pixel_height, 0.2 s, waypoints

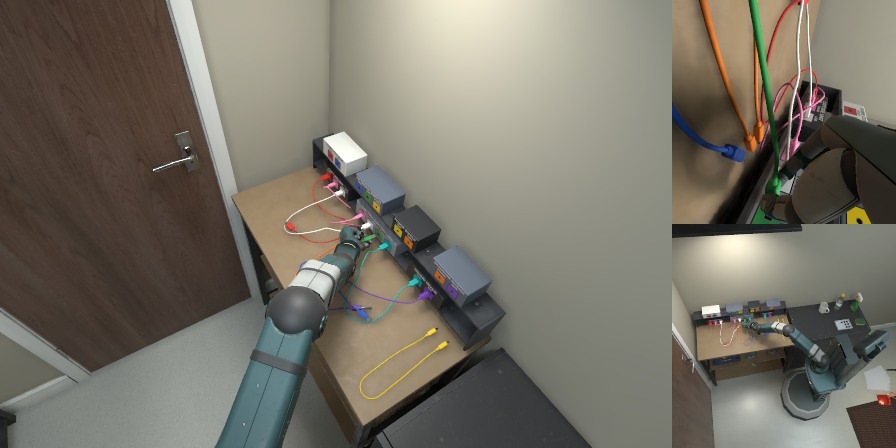R 120 917 722, 73 52 44, -50 -3 86, 4, tips 16 33 124, 16 58 125, 7 45 63. Base. Camera 977, 2 76 65, 100 -3 0

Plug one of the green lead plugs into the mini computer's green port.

R366237061500500500496t501510497i501491497m500500500 B500500500
